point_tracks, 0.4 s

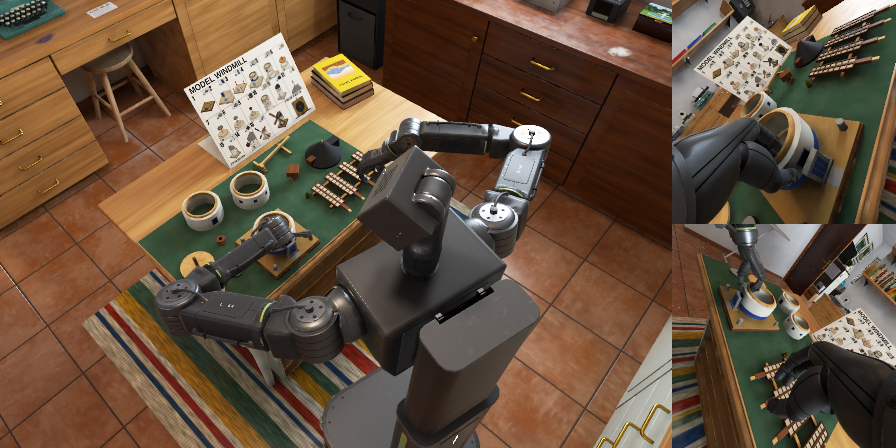R 104 -128 1430, 3 60 80, -99 -11 13, 23, tips 12 21 105, 20 57 106, 5 58 106, -8 34 55, -18 33 49. L -156 52 1401, 4 60 80, 29 76 -58, 4, tips 13 -28 104, 17 -47 106, 3 -44 105, -11 -46 102, -23 -59 92. Base. Camera 1226, -3 -60 -80
0: (371.7, 149.5, 1.334)
1: (378.0, 180.0, 1.427)
2: (363.2, 178.5, 1.432)
3: (0.012, 0.021, 0.105)
4: (0.020, 0.057, 0.106)
5: (0.005, 0.058, 0.106)
6: (-0.008, 0.034, 0.055)
7: (-0.018, 0.033, 0.049)
10: (274.7, 215.4, 1.305)
11: (281.5, 244.4, 1.394)
12: (279.6, 237.7, 1.408)
13: (0.013, -0.028, 0.104)
14: (0.017, -0.047, 0.106)
15: (0.003, -0.044, 0.105)
16: (-0.011, -0.046, 0.102)
17: (-0.023, -0.059, 0.092)
base: (0.000, 0.000, 0.000)

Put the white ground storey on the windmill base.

0: (371.6, 149.6, 1.334)
1: (378.0, 180.0, 1.427)
2: (363.2, 178.5, 1.432)
3: (0.012, 0.022, 0.105)
7: (-0.018, 0.033, 0.050)
10: (275.3, 218.6, 1.311)
11: (282.0, 246.0, 1.403)
12: (280.4, 240.5, 1.414)
13: (0.014, -0.041, 0.100)
14: (0.017, -0.040, 0.103)
15: (0.003, -0.043, 0.104)
16: (-0.011, -0.044, 0.102)
